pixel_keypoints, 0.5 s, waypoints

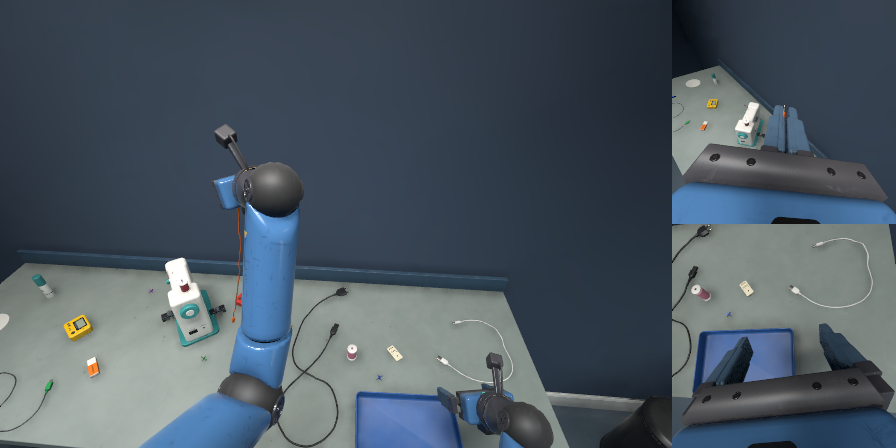R 290 382 738, -5 25 97, 100 -5 7, 94. L -200 -74 629, -52 -13 84, 82 -34 46, 6. Base. Camera 896, 0 -80 -60

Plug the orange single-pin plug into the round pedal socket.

R652774499601753499649747499 L414446500400440498390444503 B520442523
